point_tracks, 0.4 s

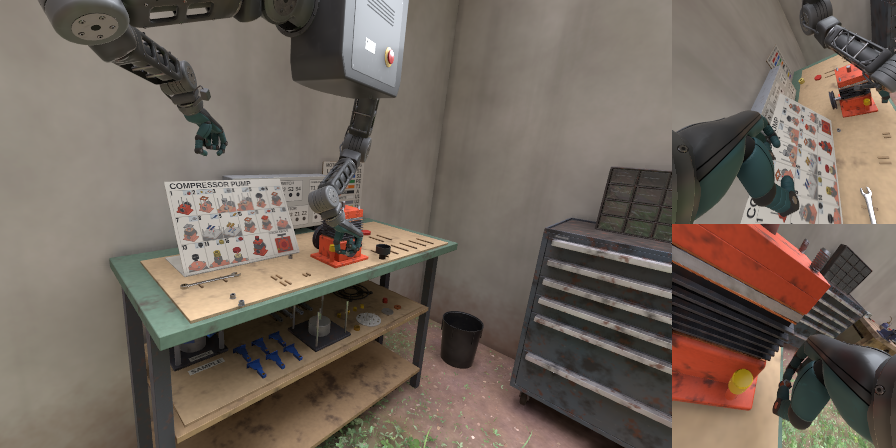R 38 106 1101, -7 97 24, 91 -4 41, 2, tips 18 34 106, 18 58 108, 7 45 63, -10 42 57. L -362 -195 956, -6 97 24, -30 21 -93, 30, tips 15 -16 107, 16 -78 108, 6 -44 74, -10 -40 66. Base. Camera 425, 6 -97 -24
0: (349.2, 220.0, 1.072)
1: (343.4, 254.9, 1.096)
2: (349.4, 254.4, 1.105)
3: (0.018, 0.034, 0.106)
4: (0.018, 0.058, 0.108)
5: (0.007, 0.045, 0.063)
6: (-0.010, 0.042, 0.057)
10: (209.6, 113.0, 0.928)
11: (205.3, 156.4, 0.933)
12: (216.4, 156.0, 0.980)
13: (0.015, -0.016, 0.107)
14: (0.016, -0.078, 0.108)
15: (0.006, -0.044, 0.074)
16: (-0.010, -0.040, 0.066)
base: (0.000, 0.000, 0.000)

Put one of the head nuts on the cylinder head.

0: (349.3, 213.7, 1.069)
1: (343.8, 248.9, 1.094)
2: (349.2, 248.4, 1.102)
3: (0.018, 0.040, 0.103)
4: (0.020, 0.051, 0.104)
6: (-0.010, 0.042, 0.056)
10: (209.5, 113.0, 0.928)
11: (205.2, 156.3, 0.933)
12: (216.3, 156.0, 0.980)
16: (-0.010, -0.040, 0.065)
